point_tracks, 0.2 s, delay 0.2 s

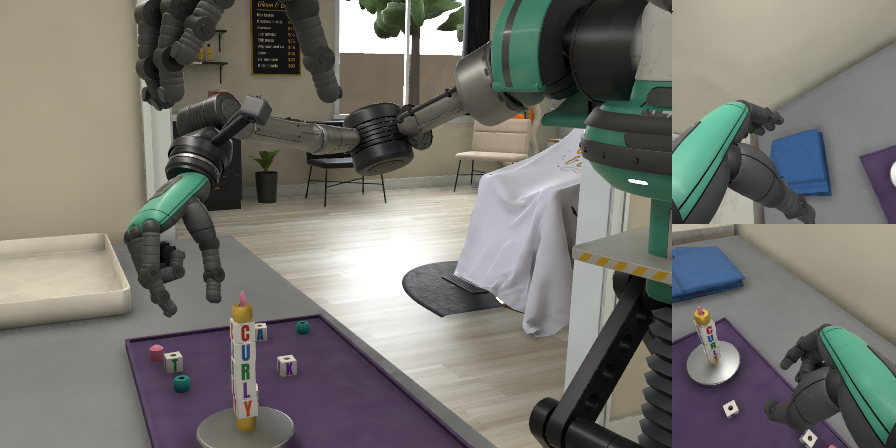R -151 75 703, 29 95 -6, -67 16 -73, 24, tips 15 19 124, 15 74 125, 7 43 74, -10 40 65, -21 39 59. L -55 -88 430, 0 98 20, 84 -11 52, 96, tips 15 12 123, 21 -106 124, 4 -106 125, -13 -107 122, -28 -104 102. Camera 337, 0 -98 -20
0: (157.4, 185.6, 0.710)
1: (206.5, 291.0, 0.719)
2: (171.3, 301.0, 0.687)
3: (0.015, 0.019, 0.124)
4: (0.015, 0.074, 0.125)
5: (0.007, 0.043, 0.074)
6: (-0.010, 0.040, 0.065)
7: (-0.021, 0.039, 0.059)
10: (242.8, -120.9, 0.406)
11: (326.2, 84.0, 0.460)
12: (158.3, 84.3, 0.400)
13: (0.015, 0.012, 0.123)
14: (0.021, -0.106, 0.124)
15: (0.004, -0.106, 0.125)
16: (-0.013, -0.107, 0.122)
17: (-0.028, -0.104, 0.102)

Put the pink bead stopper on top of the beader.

0: (130.9, 212.5, 0.748)
1: (183.3, 307.4, 0.772)
2: (158.0, 320.1, 0.733)
6: (-0.010, 0.040, 0.066)
10: (242.8, -120.9, 0.406)
11: (326.1, 83.9, 0.460)
12: (158.3, 84.2, 0.400)
